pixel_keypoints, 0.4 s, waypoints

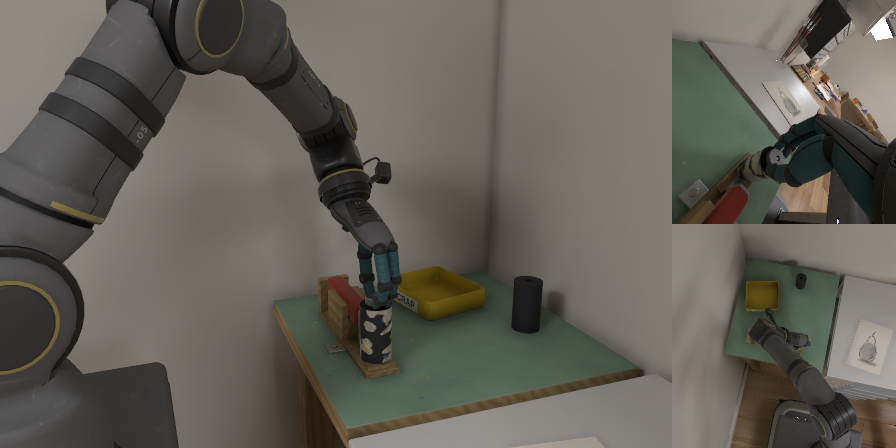R 47 84 751, 2 96 28, 41 25 -88, 18, tips 14 24 104, 20 55 105, 6 54 105. Base. Camera 388, -2 -96 -28

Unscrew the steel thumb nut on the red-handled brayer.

R538458501528602479546603521t500514496i499493498m500496499 B501500500
